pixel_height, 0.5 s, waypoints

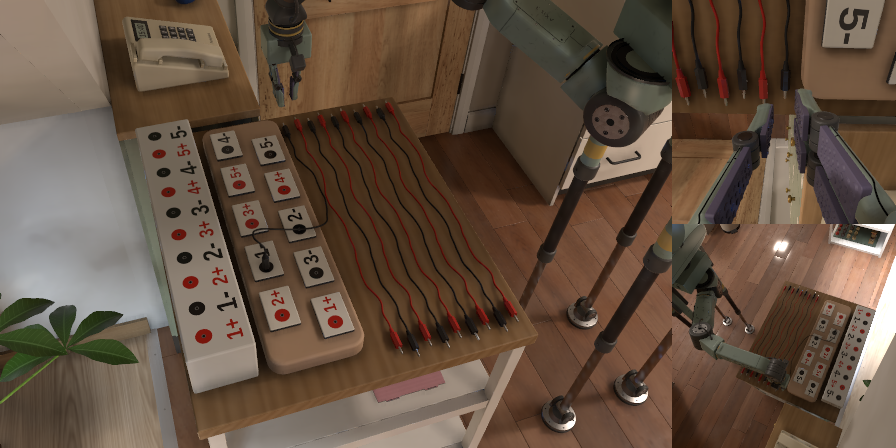R -68 816 1068, -2 100 6, -94 0 -33, 18. Base. Camera 920, 3 75 66, 100 -4 0

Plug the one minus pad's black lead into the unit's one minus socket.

R288123036498500500500
